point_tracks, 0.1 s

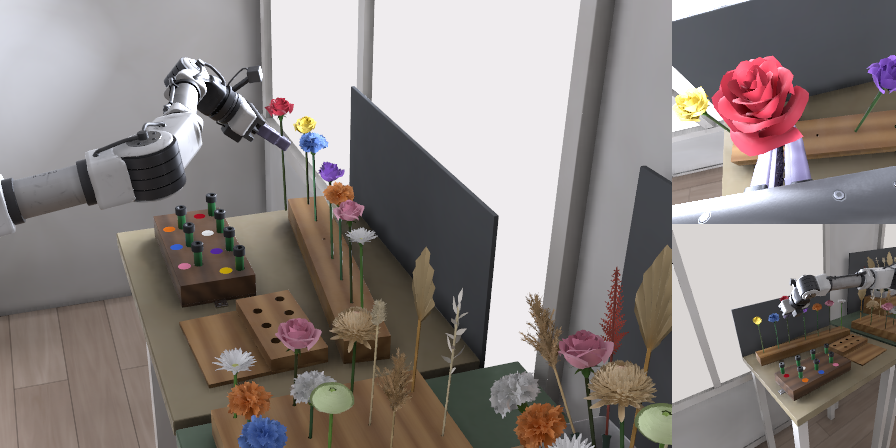R -104 -157 1844, 75 46 48, 29 41 -86, 4. Camera 927, 1 -89 -45
0: (231.3, 109.0, 1.787)
1: (279.6, 139.3, 1.854)
2: (282.7, 143.6, 1.833)

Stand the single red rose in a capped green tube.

0: (206.0, 99.8, 1.801)
1: (254.1, 129.5, 1.872)
2: (257.6, 133.9, 1.850)
